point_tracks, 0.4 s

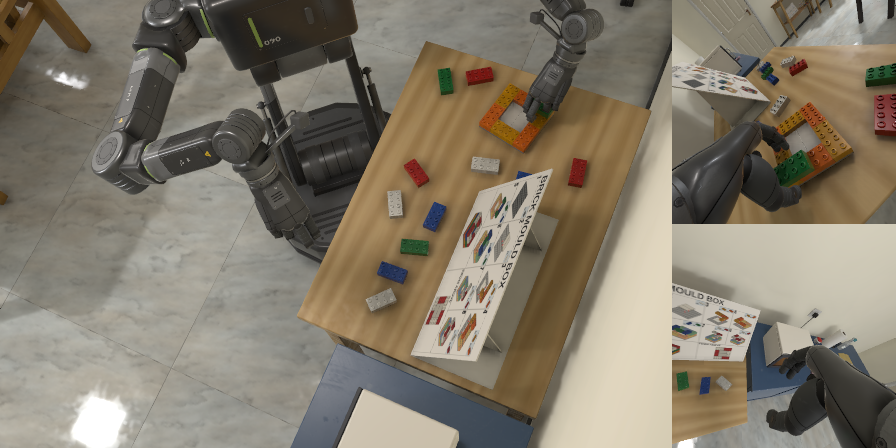R -64 -5 1465, 14 33 93, 51 78 -36, 54, tips 15 12 124, 23 81 125, 6 81 125, -10 40 66, -22 39 59. L 481 -287 1900, 15 33 93, 62 -76 18, 57, tips 15 -12 124, 24 -81 125, 6 -87 125, -10 -41 63, -22 -39 57. Base. Camera 1801, -15 -33 -93
0: (286.2, 196.4, 1.354)
1: (289.5, 204.6, 1.479)
2: (309.6, 236.6, 1.452)
3: (0.015, 0.012, 0.124)
4: (0.023, 0.081, 0.125)
5: (0.006, 0.081, 0.125)
6: (-0.010, 0.040, 0.066)
7: (-0.022, 0.039, 0.059)
10: (544.3, 75.3, 1.788)
11: (548.8, 89.0, 1.907)
12: (530.0, 113.1, 1.893)
13: (0.015, -0.012, 0.124)
14: (0.024, -0.081, 0.125)
15: (0.006, -0.087, 0.125)
16: (-0.010, -0.041, 0.063)
17: (-0.022, -0.039, 0.057)
base: (0.000, 0.000, 0.000)

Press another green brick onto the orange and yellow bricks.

0: (286.1, 196.3, 1.354)
1: (289.5, 204.5, 1.479)
2: (309.6, 236.5, 1.452)
4: (0.024, 0.082, 0.125)
7: (-0.022, 0.040, 0.059)
10: (545.0, 73.2, 1.777)
11: (549.3, 87.2, 1.896)
12: (530.8, 110.9, 1.883)
13: (0.015, -0.011, 0.124)
14: (0.023, -0.081, 0.125)
15: (0.006, -0.083, 0.125)
16: (-0.010, -0.041, 0.065)
17: (-0.022, -0.039, 0.059)
